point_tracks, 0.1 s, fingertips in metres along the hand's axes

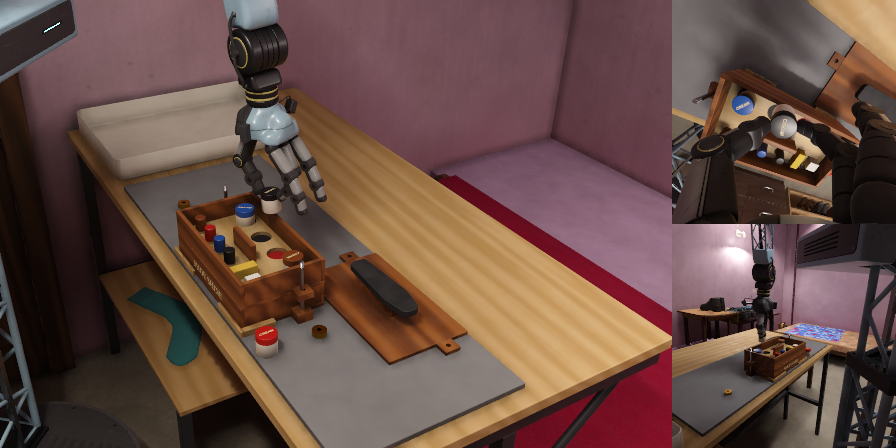R -127 -70 1517, 4 87 49, 84 24 -49, 32, tips 0 -29 175, 30 97 176, 0 26 177, -30 95 176. Camera 891, 2 -86 -51
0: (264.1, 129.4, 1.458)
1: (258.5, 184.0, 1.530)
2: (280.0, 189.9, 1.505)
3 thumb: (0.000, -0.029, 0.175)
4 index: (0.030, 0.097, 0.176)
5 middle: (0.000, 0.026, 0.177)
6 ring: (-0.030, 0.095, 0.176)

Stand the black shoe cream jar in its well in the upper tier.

0: (255.1, 134.2, 1.454)
1: (252.7, 189.4, 1.523)
2: (267.2, 194.4, 1.502)
3 thumb: (0.000, -0.019, 0.172)
4 index: (0.030, 0.095, 0.176)
5 middle: (0.000, 0.011, 0.173)
